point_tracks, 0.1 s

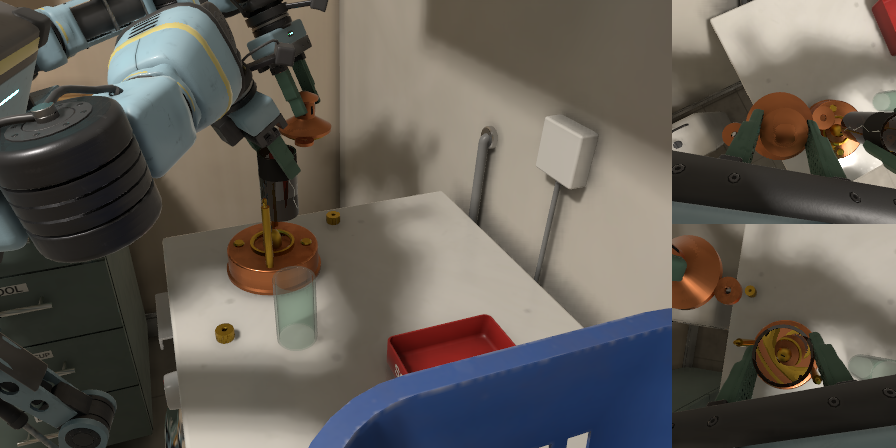R -83 -90 803, 38 60 71, 61 41 -68, 55. L -49 -197 907, 39 85 35, -35 49 -80, 45. Base. Camera 537, -1 -85 -52
0: (234.8, 97.0, 0.719)
1: (263.6, 151.6, 0.829)
2: (292.0, 169.1, 0.778)
10: (273.2, 29.7, 0.865)
11: (296.5, 108.3, 0.881)
12: (312.4, 95.5, 0.933)
base: (0.000, 0.000, 0.000)

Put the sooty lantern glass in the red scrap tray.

0: (264.0, 102.3, 0.704)
1: (293.0, 158.2, 0.811)
2: (319.2, 176.4, 0.760)
10: (273.1, 28.8, 0.864)
11: (297.9, 106.5, 0.884)
12: (311.5, 95.6, 0.928)
